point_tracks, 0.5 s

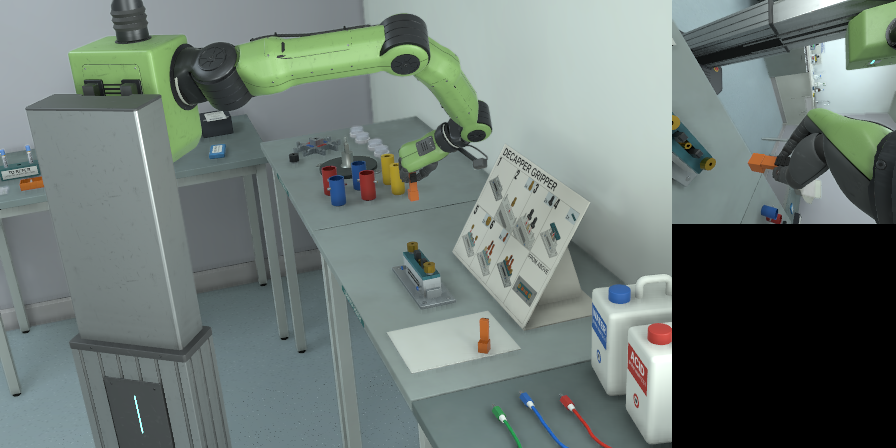R 169 -103 2025, -8 39 92, -97 18 -16, 4, tips 15 33 124, 16 59 126, 7 45 63, -10 43 56. Base. Camera 979, -10 -91 -39
0: (420.3, 151.7, 1.915)
1: (416.7, 175.6, 2.027)
2: (406.2, 177.4, 2.024)
3: (0.015, 0.033, 0.124)
4: (0.016, 0.059, 0.126)
5: (0.007, 0.045, 0.063)
6: (-0.010, 0.043, 0.056)
base: (0.000, 0.000, 0.000)

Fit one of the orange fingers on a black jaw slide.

0: (422.4, 175.2, 1.937)
1: (417.3, 197.6, 2.049)
2: (408.7, 199.1, 2.045)
3: (0.016, 0.046, 0.120)
4: (0.018, 0.045, 0.122)
